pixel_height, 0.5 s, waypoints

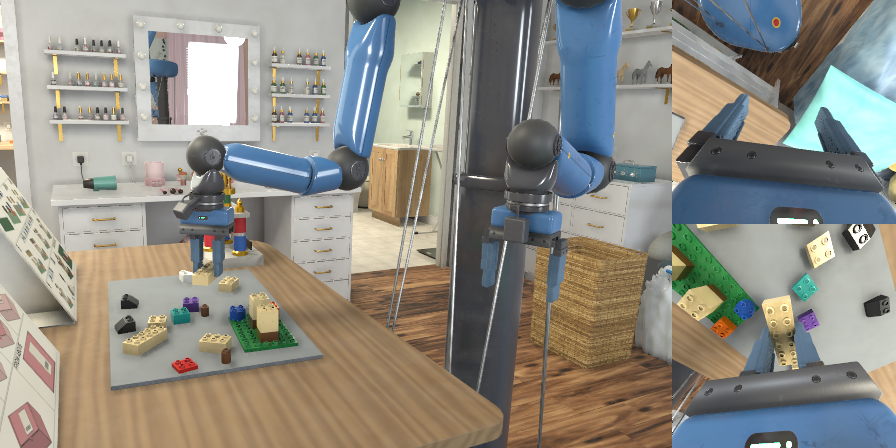R -245 318 1062, -1 100 0, -99 -1 10, 30. L 299 269 847, 0 100 0, 77 0 -64, 94. Base. Camera 424, 1 20 98, 100 -3 0

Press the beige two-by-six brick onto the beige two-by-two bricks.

R253282105500455499470 L518284155 B500500500
